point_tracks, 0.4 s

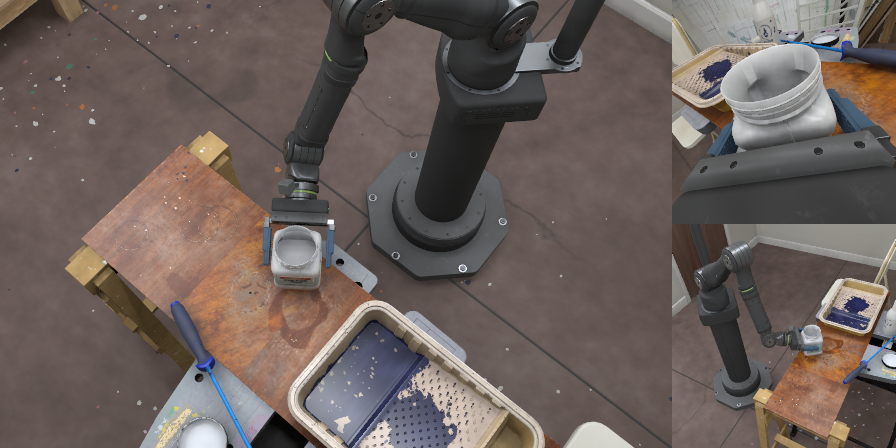R -76 72 1355, -5 99 -14, -100 -5 1, 110. Camera 1350, 1 -39 -92
0: (299.9, 199.7, 1.372)
1: (329.6, 261.3, 1.355)
2: (263.7, 258.2, 1.356)

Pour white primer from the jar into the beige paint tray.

0: (299.8, 199.7, 1.372)
1: (319.3, 260.8, 1.355)
2: (273.7, 258.7, 1.356)
